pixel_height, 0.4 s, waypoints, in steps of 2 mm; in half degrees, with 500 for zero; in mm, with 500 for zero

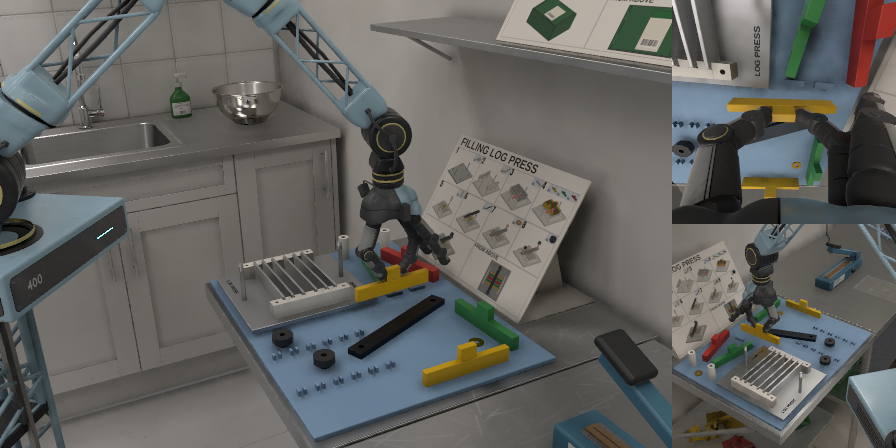R 86 595 1240, 3 100 3, 89 -4 46, 26, tips 0 -26 175, 30 105 172, 0 23 178, -30 104 172. Camera 1489, -2 37 93, 100 4 0

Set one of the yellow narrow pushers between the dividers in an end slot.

R364233481507452506486t500517494i500503498m500474490r500498500
